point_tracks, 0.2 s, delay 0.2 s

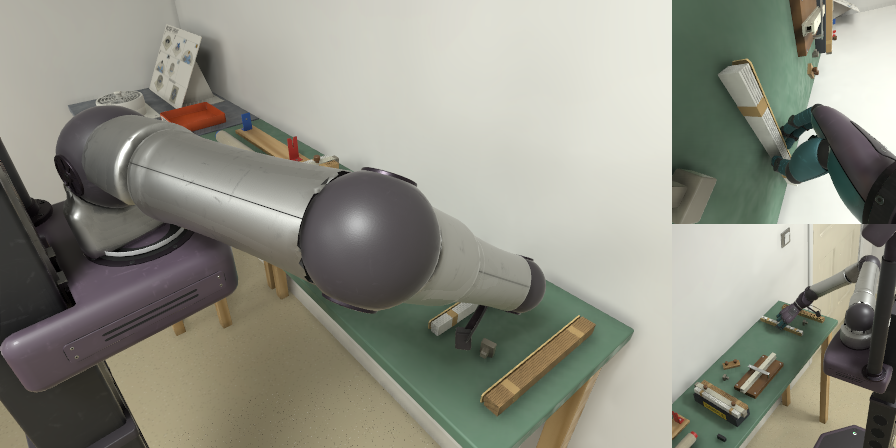R 273 126 817, 55 40 73, -60 -43 68, 17, tips 15 32 124, 23 63 125, 6 63 125, -10 40 64, -21 39 57. Base. Camera 594, -5 -83 -56
0: (461.1, 270.3, 0.729)
1: (491.6, 296.6, 0.805)
2: (475.3, 286.0, 0.829)
3: (0.015, 0.032, 0.124)
4: (0.023, 0.063, 0.125)
5: (0.006, 0.063, 0.125)
6: (-0.010, 0.040, 0.064)
7: (-0.021, 0.039, 0.057)
base: (0.000, 0.000, 0.000)

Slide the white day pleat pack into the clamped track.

0: (434.3, 247.1, 0.728)
1: (472.4, 282.7, 0.788)
2: (465.9, 275.1, 0.805)
3: (0.016, 0.047, 0.120)
4: (0.023, 0.055, 0.123)
5: (0.006, 0.057, 0.123)
6: (-0.010, 0.040, 0.060)
7: (-0.021, 0.039, 0.054)
